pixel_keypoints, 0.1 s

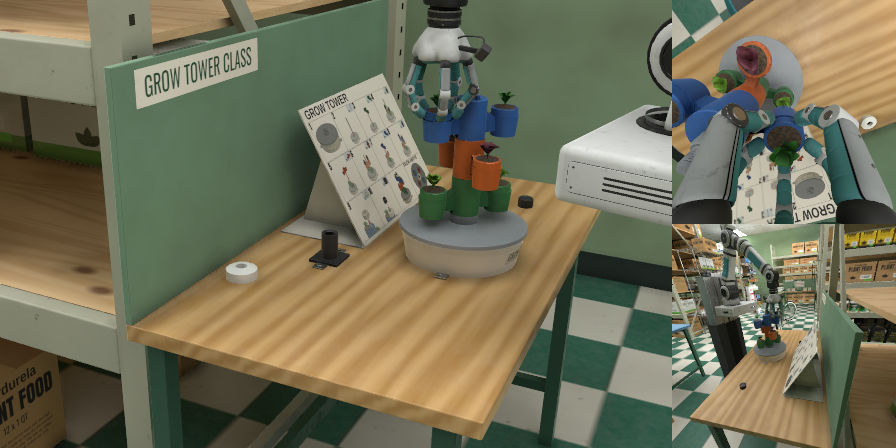R 186 -208 1505, -2 93 37, -96 -12 26, 50, tips 0 -31 147, 30 -9 147, 19 27 146, -20 28 147, -31 -10 146. Base. Camera 655, 2 -93 -37

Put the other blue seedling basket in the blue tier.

R602208492623312491574306493t500489499i510496500m507509500r493508500l490496500 B500500500
